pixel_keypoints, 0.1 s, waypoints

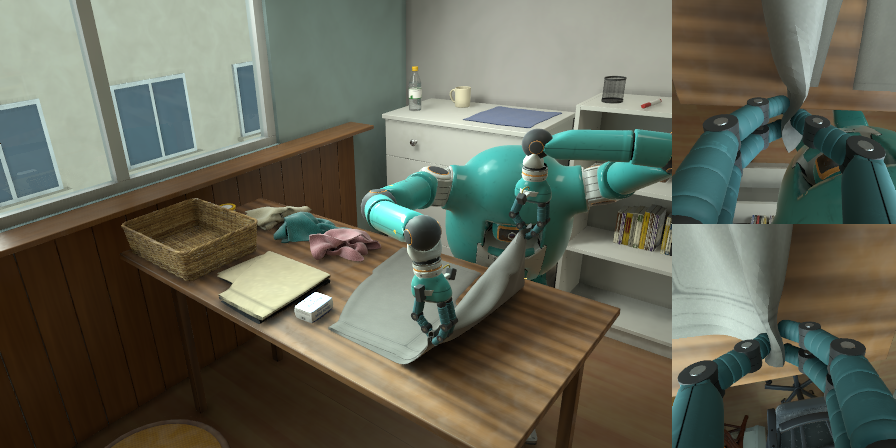R 217 238 1160, 18 94 28, 71 7 -70, 1, tips 0 -16 144, 12 2 146, -12 2 146. L 499 20 1406, 6 91 41, -73 -24 64, 0, tips 0 13 144, 12 -3 147, -12 -2 146. Base. Camera 1557, -6 -91 -40

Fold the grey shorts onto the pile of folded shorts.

R593589500597663499602666503t500531482i500475484m500476485 L695444501686508501693510501t500469481i500527483m500524485 B478465500
